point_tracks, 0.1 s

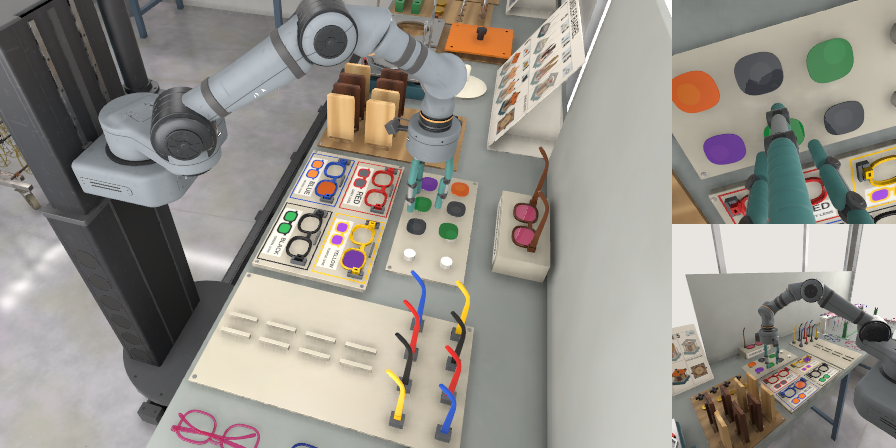R 191 -56 1088, 0 70 71, 18 70 -69, 57. Camera 768, 0 -70 -72
0: (428.6, 154.5, 1.002)
1: (416.2, 186.5, 1.114)
2: (426.8, 209.6, 1.061)

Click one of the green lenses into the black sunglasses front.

0: (428.1, 155.9, 1.005)
1: (415.9, 187.6, 1.118)
2: (426.4, 210.8, 1.065)
